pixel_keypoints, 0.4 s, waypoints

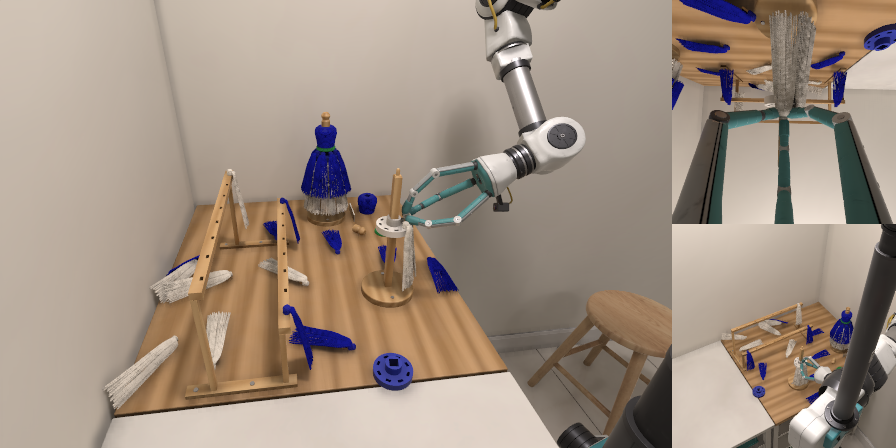R 137 -19 719, -89 43 11, -9 7 -99, 7, tips 0 -12 198, 8 5 198, -7 5 197. Base. Camera 518, 1 -87 -49

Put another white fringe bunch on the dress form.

R629439497570480492571481502t500504499i494494497m506496498 B500500500
